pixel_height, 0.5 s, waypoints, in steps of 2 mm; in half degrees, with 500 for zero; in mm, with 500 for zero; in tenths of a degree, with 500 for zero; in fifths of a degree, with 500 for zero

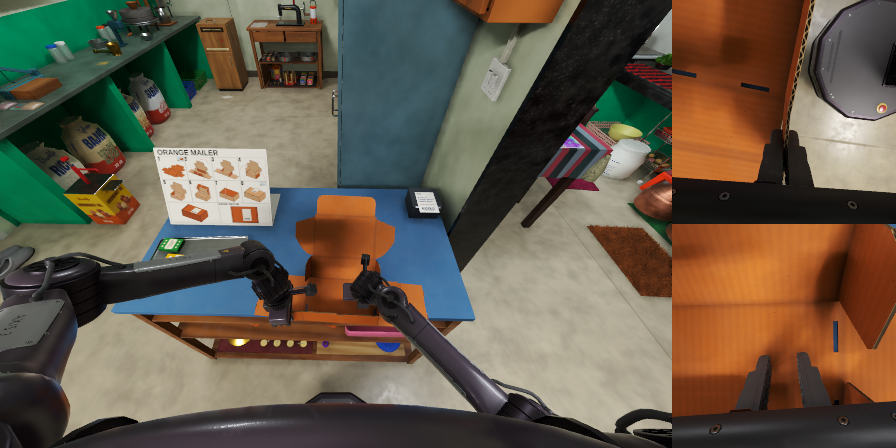R 76 760 333, 0 95 31, 100 0 0, 25. L -137 731 257, 7 100 -1, 4 -1 -100, 2. Base. Head 0 50. Camera 1577, 0 77 64, 100 0 0

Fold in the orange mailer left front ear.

R359295405500500500501 L289312423506536500501 B500500500
